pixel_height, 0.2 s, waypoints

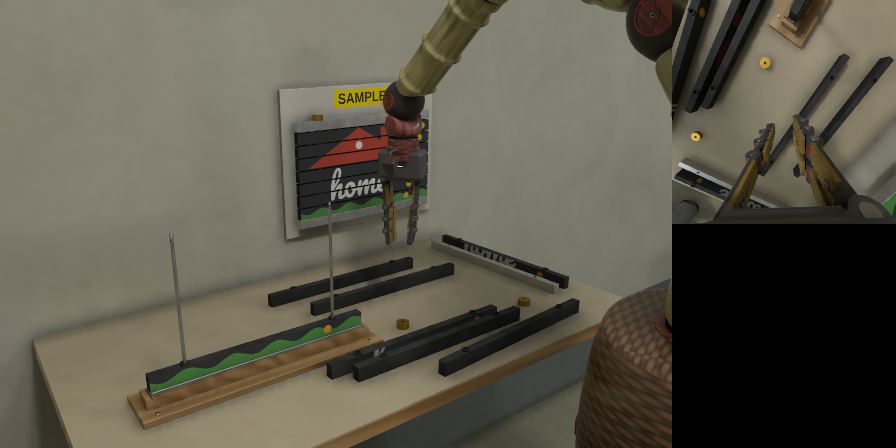R 129 382 1203, -1 100 1, -93 -1 36, 29. Base. Camera 538, -1 29 96, 100 2 0

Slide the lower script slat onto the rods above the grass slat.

R420231148500482499500
